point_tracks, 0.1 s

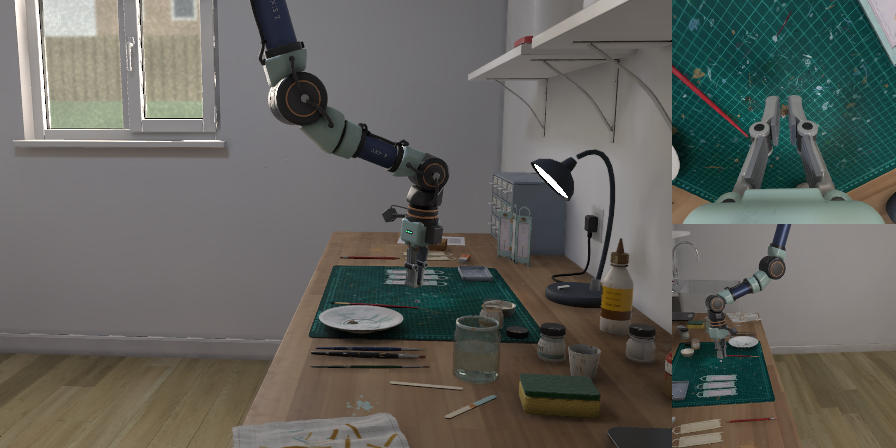R 167 118 1391, -8 96 25, 73 -11 68, 8. Base. Camera 377, 0 -99 -15
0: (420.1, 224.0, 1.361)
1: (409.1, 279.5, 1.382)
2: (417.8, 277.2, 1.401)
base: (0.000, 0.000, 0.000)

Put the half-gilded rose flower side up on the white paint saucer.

0: (417.8, 222.2, 1.353)
1: (408.7, 278.5, 1.372)
2: (415.0, 275.9, 1.392)
